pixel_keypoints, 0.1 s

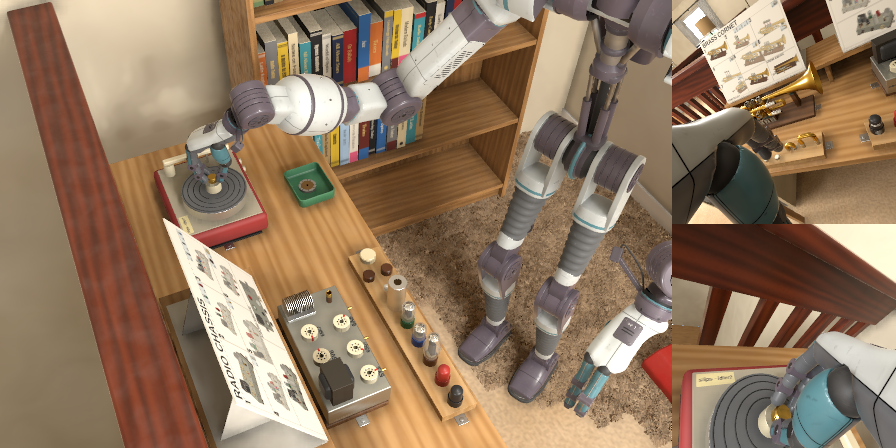R -299 -118 1788, 0 67 74, -96 -20 19, 14, tips 21 39 153, 34 73 154, 9 73 154. L 468 276 1342, 1 66 75, 68 -55 48, 119, tips 21 14 152, 30 -130 154, 6 -130 154. Base. Camera 1404, 0 -66 -75

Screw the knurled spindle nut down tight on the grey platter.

R369371499378429499372423501t502515496i499494498m500493497 L774672500m500500500 B500500500
